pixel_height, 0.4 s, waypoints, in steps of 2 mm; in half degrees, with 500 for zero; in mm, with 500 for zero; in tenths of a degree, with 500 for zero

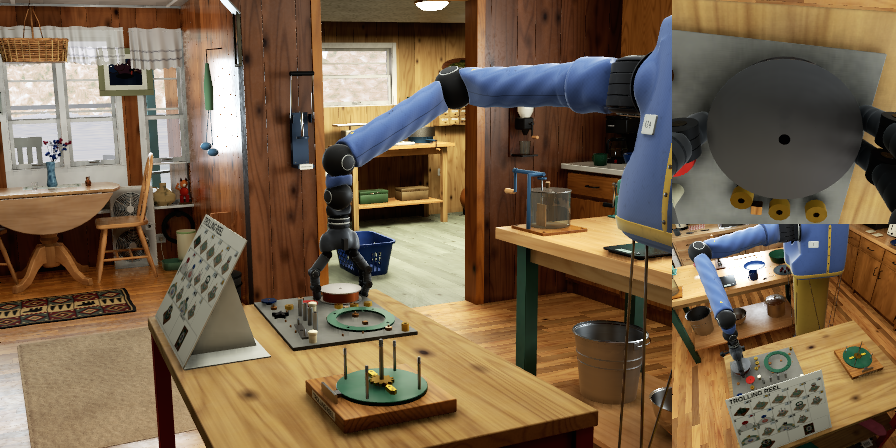R -2 522 2003, -1 100 -1, 93 1 36, 112, tips 0 -68 177, 15 67 178, -15 66 178. Base. Camera 1396, 0 17 99, 100 3 0

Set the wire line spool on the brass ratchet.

R340290437500500500490t500502500i500492500m500492500 B500500500
